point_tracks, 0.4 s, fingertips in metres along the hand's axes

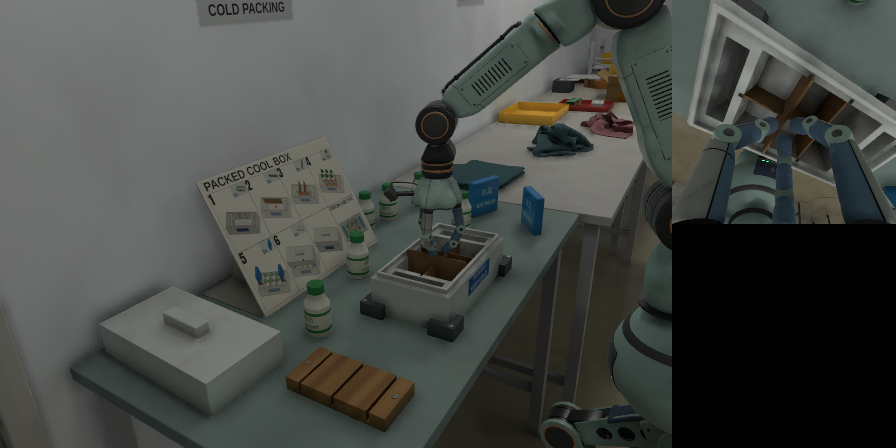R 203 46 1055, 6 94 34, 58 -31 76, 16, tips 0 -16 147, 13 9 146, -13 8 147. Base. Camera 566, -6 -92 -38
0: (435.9, 188.9, 1.014)
1: (431.9, 249.2, 1.041)
2: (439.5, 243.0, 1.068)
3 thumb: (0.000, -0.016, 0.147)
4 index: (0.013, 0.009, 0.146)
5 middle: (-0.013, 0.008, 0.147)
base: (0.000, 0.000, 0.000)

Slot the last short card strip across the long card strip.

0: (433.9, 191.3, 1.003)
1: (429.1, 251.5, 1.035)
2: (437.0, 244.7, 1.062)
4 index: (0.014, 0.009, 0.146)
5 middle: (-0.014, 0.009, 0.146)
